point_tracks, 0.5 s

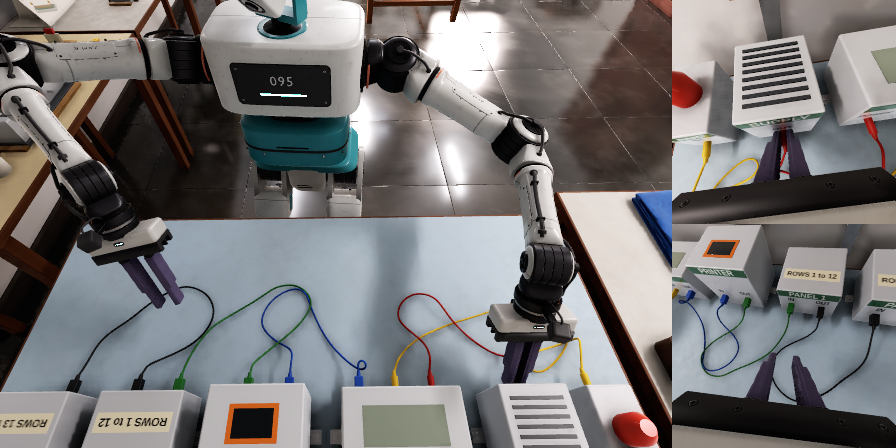R -336 149 681, 24 83 50, -97 22 12, 29. L 340 298 651, 2 91 42, -100 2 1, 12. Base. Camera 1544, -1 -57 -82
0: (134.6, 249.7, 0.621)
1: (178.2, 294.9, 0.678)
2: (155.7, 299.7, 0.683)
10: (526.4, 330.4, 0.600)
11: (504.2, 378.8, 0.651)
12: (520.8, 378.6, 0.651)
base: (0.000, 0.000, 0.000)

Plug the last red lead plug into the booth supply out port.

0: (134.4, 249.4, 0.621)
1: (178.0, 294.7, 0.678)
2: (155.4, 299.4, 0.683)
10: (526.1, 328.9, 0.600)
11: (498.7, 377.4, 0.652)
12: (524.6, 377.3, 0.651)
base: (0.000, 0.000, 0.001)
